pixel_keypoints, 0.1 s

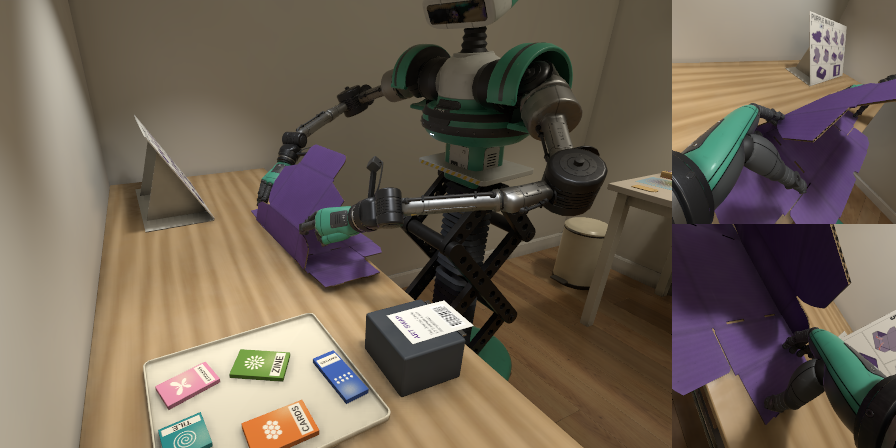R -177 -54 1281, -4 93 37, -48 31 -82, 84, tips 15 -3 124, 21 96 125, 4 96 125, -12 97 122, -28 97 106. L -13 9 949, -4 26 96, 100 -2 5, 96, tips 15 12 123, 24 -106 124, 6 -105 125, -10 -40 66, -21 -39 59. Base. Camera 475, 1 -92 -39

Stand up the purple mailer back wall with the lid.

R444421504452471498435482507t502509502i500500500m500500500r500500500l500500500 L489482493513504493463506493t500499501i500498499m501497500r500500500l501500499 B500500500
